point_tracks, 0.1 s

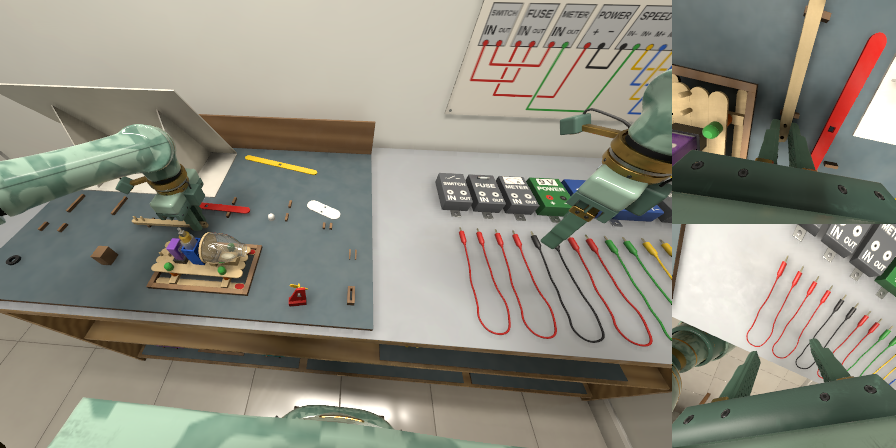R 363 5 408, 1 62 78, 79 -48 38, 69. L -330 -4 615, 0 62 78, 8 -78 62, 13. Base. Camera 514, 0 -62 -78
0: (630.9, 166.0, 0.314)
1: (549.9, 240.3, 0.391)
2: (575.7, 212.9, 0.425)
10: (172.2, 184.2, 0.521)
11: (199.9, 215.9, 0.625)
12: (194.2, 226.7, 0.605)
base: (0.000, 0.000, 0.000)

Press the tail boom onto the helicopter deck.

10: (170.8, 182.3, 0.517)
11: (197.8, 216.6, 0.617)
12: (194.4, 223.1, 0.605)
